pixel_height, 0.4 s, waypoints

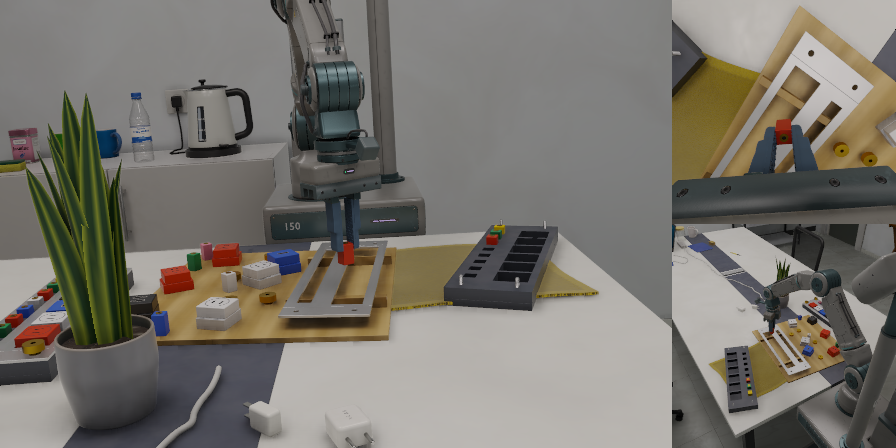R -4 253 1006, 0 100 0, -85 0 -53, 17. Base. Camera 355, -2 22 98, 100 7 0

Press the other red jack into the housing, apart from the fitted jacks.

R420228101500559500483 B500500500
